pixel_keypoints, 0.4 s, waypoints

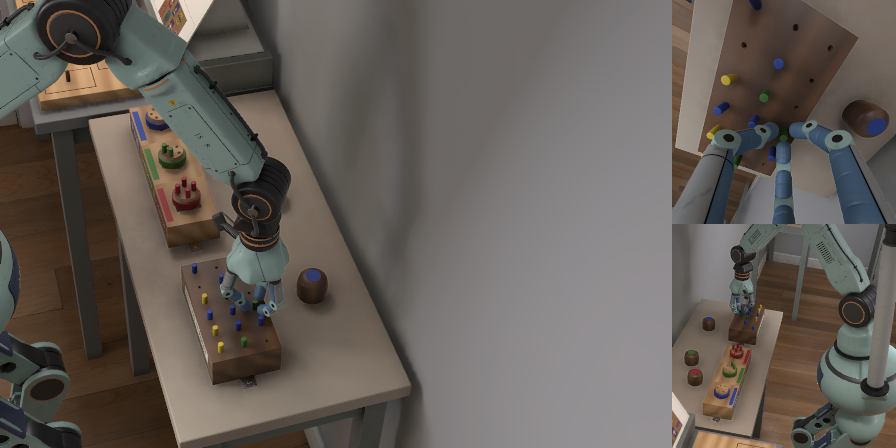R -128 124 1730, -8 69 72, 96 -13 24, 16, tips 0 -16 146, 14 8 146, -14 7 146. Base. Camera 1427, 7 -68 -72

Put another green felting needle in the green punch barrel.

R420538500412614501425611499t500509500i494497500m506497500 B500500500
